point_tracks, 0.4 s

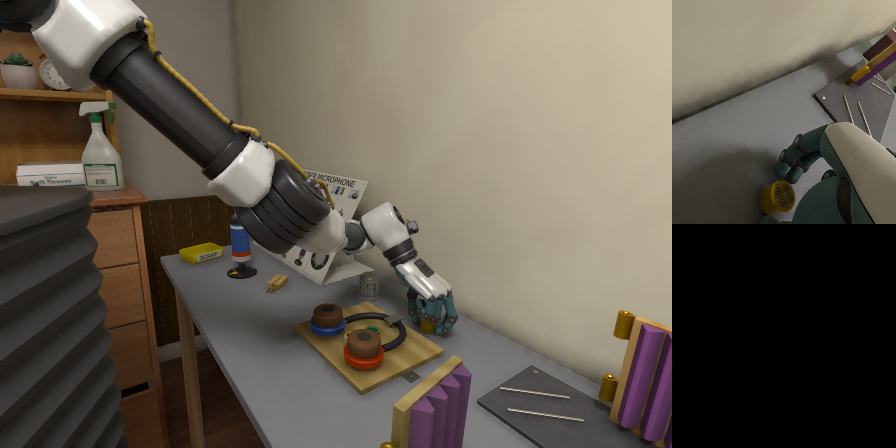R 188 202 743, -2 97 26, 81 16 -56, 37, tips 15 22 124, 24 73 125, 6 75 125, -10 40 66, -22 39 60. Base. Camera 402, 2 -97 -26
0: (432.2, 266.7, 0.712)
1: (413.9, 317.2, 0.759)
2: (440.8, 326.1, 0.727)
3: (0.015, 0.022, 0.124)
4: (0.024, 0.073, 0.125)
5: (0.006, 0.075, 0.125)
6: (-0.010, 0.040, 0.066)
7: (-0.022, 0.039, 0.060)
base: (0.000, 0.000, 0.000)

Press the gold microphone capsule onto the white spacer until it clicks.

0: (432.5, 266.2, 0.712)
1: (414.0, 316.7, 0.759)
2: (441.4, 325.7, 0.727)
3: (0.015, 0.020, 0.124)
5: (0.006, 0.073, 0.124)
6: (-0.010, 0.040, 0.067)
7: (-0.021, 0.039, 0.059)
